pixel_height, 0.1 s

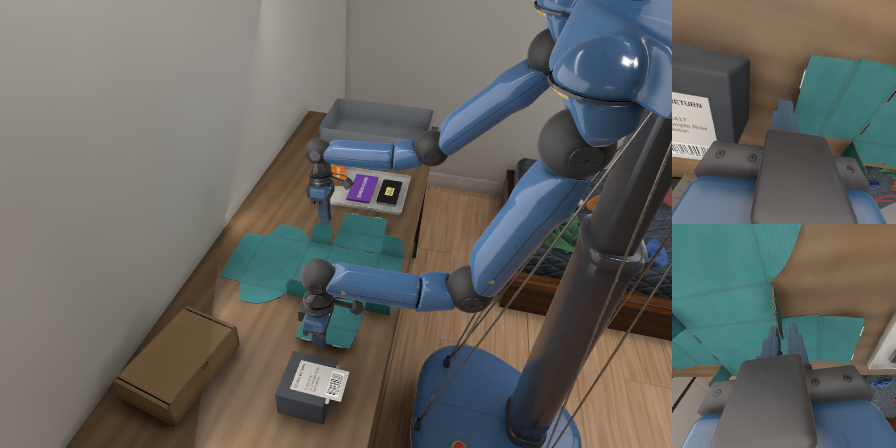R -27 914 1167, 9 99 -14, 25 11 96, 14. L -35 952 730, 0 100 0, 25 0 97, 0. Base. Camera 1004, 0 63 78, 100 -1 0

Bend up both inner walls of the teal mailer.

R336209101507501504486 L319340053500500500500 B500500500
